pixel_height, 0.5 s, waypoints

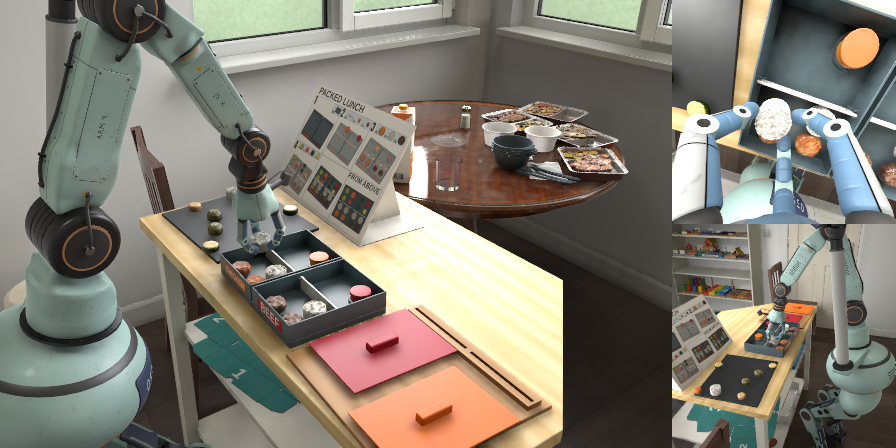R -160 668 1235, 4 98 22, 34 19 -92, 35, tips 0 -40 147, 17 8 148, -16 9 148. Base. Camera 752, 0 45 89, 100 0 0

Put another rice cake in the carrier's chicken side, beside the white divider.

R261251063500498499485t500503500i499498499m501498499 B500500500
